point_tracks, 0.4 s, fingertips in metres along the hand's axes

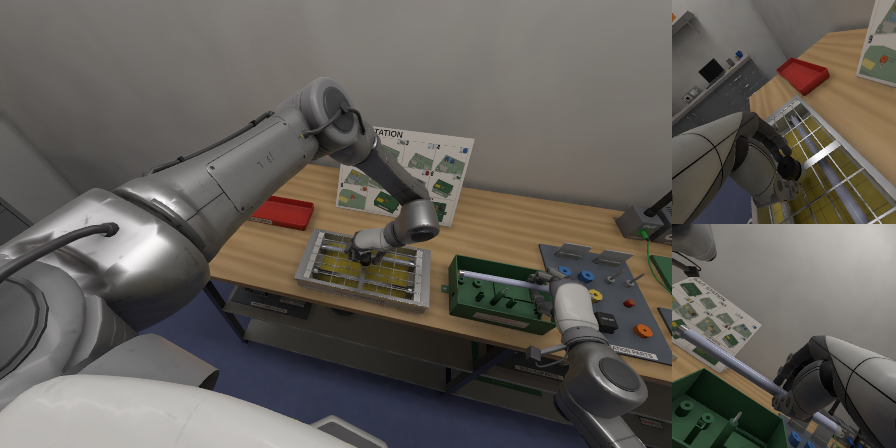R 466 147 651, 16 0 99, 17 -98 -3, 11, tips 16 37 134, 26 64 135, 7 64 135, -11 46 61. L 86 98 810, -1 66 75, 97 20 -17, 35, tips 14 -24 134, 26 -76 135, 7 -76 135, -11 -44 71. Base. Head 24 49. Camera 760, 0 -66 -75
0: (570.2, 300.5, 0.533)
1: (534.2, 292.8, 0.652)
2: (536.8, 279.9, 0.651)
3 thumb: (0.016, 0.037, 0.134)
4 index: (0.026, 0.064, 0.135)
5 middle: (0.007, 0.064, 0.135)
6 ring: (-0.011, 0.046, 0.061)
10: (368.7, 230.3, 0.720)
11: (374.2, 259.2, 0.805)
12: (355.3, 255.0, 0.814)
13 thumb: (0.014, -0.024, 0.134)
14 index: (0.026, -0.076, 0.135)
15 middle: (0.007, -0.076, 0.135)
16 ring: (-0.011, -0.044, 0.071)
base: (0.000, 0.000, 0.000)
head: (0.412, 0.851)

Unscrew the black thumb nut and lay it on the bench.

0: (570.2, 300.4, 0.533)
1: (534.7, 290.5, 0.652)
2: (536.3, 282.0, 0.651)
3 thumb: (0.012, 0.049, 0.130)
4 index: (0.025, 0.059, 0.133)
5 middle: (0.007, 0.059, 0.133)
10: (368.7, 230.3, 0.720)
11: (372.9, 258.9, 0.806)
12: (356.6, 255.2, 0.814)
13 thumb: (0.015, -0.028, 0.134)
14 index: (0.026, -0.071, 0.135)
15 middle: (0.007, -0.071, 0.135)
16 ring: (-0.011, -0.044, 0.070)
